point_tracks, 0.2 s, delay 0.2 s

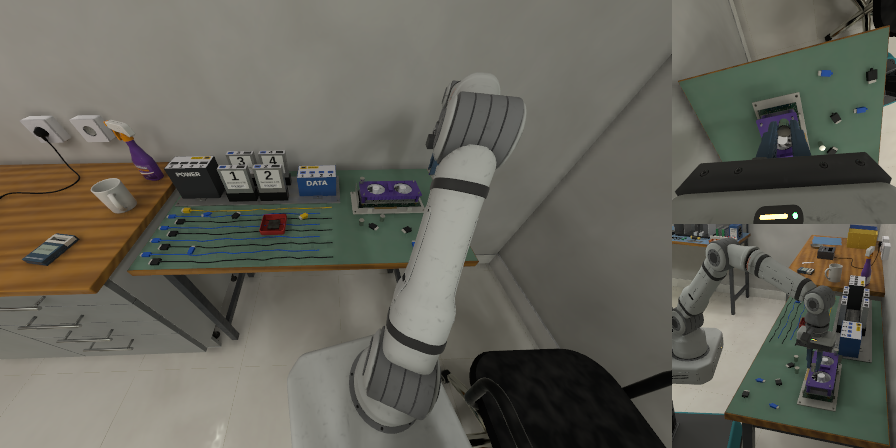R 330 -189 764, 0 68 73, -11 73 -68, 17. Camera 590, 0 -69 -72
0: (444.2, 133.4, 0.677)
1: (430.8, 164.8, 0.777)
2: (432.8, 170.8, 0.752)

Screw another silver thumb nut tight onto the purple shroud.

0: (431.2, 152.8, 0.710)
1: (418.6, 182.2, 0.803)
2: (422.8, 185.2, 0.791)
